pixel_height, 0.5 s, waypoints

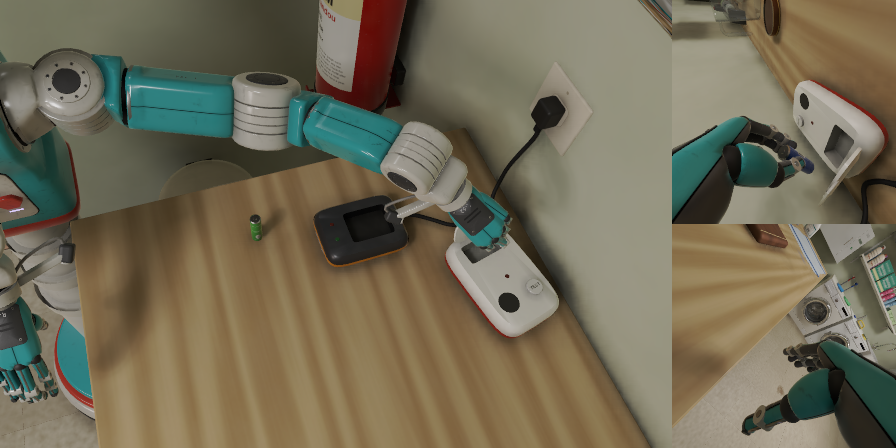R -273 606 173, 0 100 0, 33 0 -94, 63, tips 10 -8 81, 14 69 82, 3 70 83, -8 70 80, -19 69 68. L 228 579 333, 51 78 36, -56 -2 83, 8, tips 11 -22 82, 14 -40 83, 1 -40 83, -7 -27 44, -14 -26 40. Camera 678, 6 86 50, 100 -7 0

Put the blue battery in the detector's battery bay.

R044356073 L487238079499500499492t499493498i499501499m501506497r501500500l500500500
